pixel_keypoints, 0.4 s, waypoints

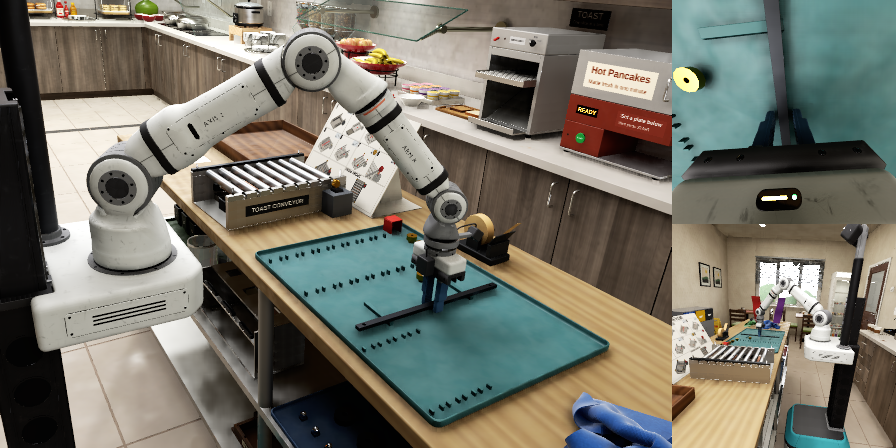R 201 163 1205, -6 92 39, 53 36 -77, 25. Base. Camera 635, 6 -92 -39

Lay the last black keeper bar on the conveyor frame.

R602538500592612492598619508 B500500500
